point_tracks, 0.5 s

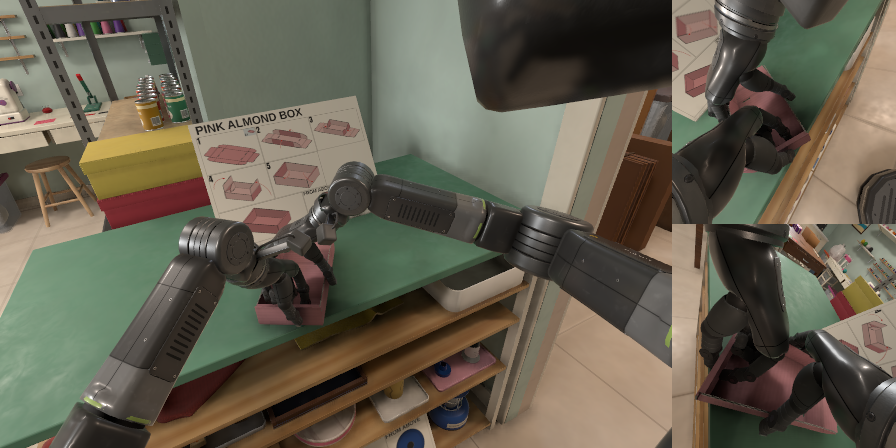R -78 103 687, 1 84 54, -98 -11 18, 96, tips 15 -26 115, 21 108 123, 4 107 124, -12 108 121, -28 103 103. L -65 157 616, 28 90 34, -17 40 -90, 0, tips 17 -37 124, 24 -58 124, 6 -44 72, -10 -40 63, -22 -39 57. Camera 1319, -7 -85 -52
0: (289.8, 224.1, 0.622)
1: (323.8, 280.9, 0.676)
2: (266.1, 272.6, 0.697)
3: (0.015, -0.026, 0.115)
4: (0.021, 0.108, 0.123)
5: (0.004, 0.107, 0.124)
6: (-0.012, 0.108, 0.121)
7: (-0.028, 0.103, 0.103)
10: (273.4, 253.7, 0.575)
11: (295.5, 317.7, 0.607)
12: (298.6, 310.4, 0.625)
13: (0.017, -0.037, 0.124)
14: (0.024, -0.058, 0.124)
15: (0.006, -0.044, 0.072)
16: (-0.010, -0.040, 0.063)
17: (-0.022, -0.039, 0.057)

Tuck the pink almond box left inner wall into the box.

0: (290.5, 225.5, 0.624)
1: (324.2, 282.0, 0.678)
2: (266.6, 273.8, 0.699)
3: (0.014, -0.023, 0.117)
4: (0.020, 0.106, 0.124)
6: (-0.012, 0.106, 0.122)
10: (273.8, 251.7, 0.572)
11: (296.0, 316.2, 0.604)
12: (299.1, 308.9, 0.622)
13: (0.021, -0.073, 0.104)
14: (0.021, -0.034, 0.112)
15: (0.006, -0.045, 0.068)
16: (-0.010, -0.040, 0.058)
17: (-0.021, -0.040, 0.053)
